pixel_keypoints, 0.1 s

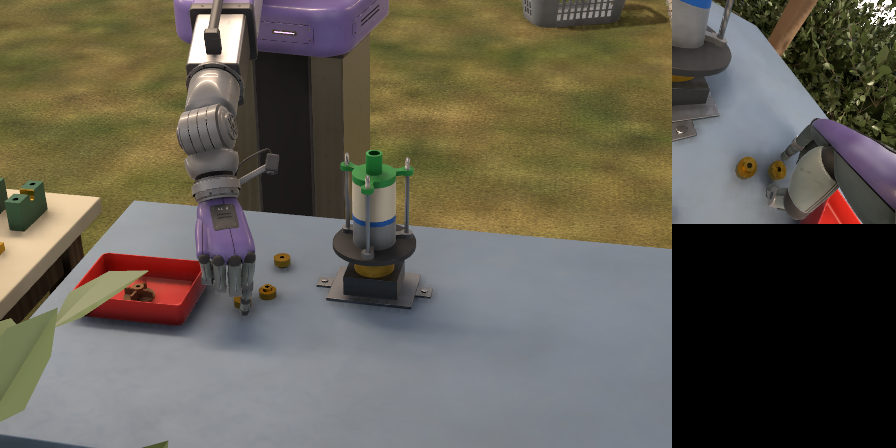R -131 100 1399, 1 88 47, 26 45 -86, 18, tips 15 21 122, 15 74 123, 7 36 87, -8 31 78, -19 32 71. Base. Camera 1561, -2 -88 -47

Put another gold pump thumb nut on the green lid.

R400491500403597499407616502t500502500i500492499m499500500r500500500l501500500 B500500500
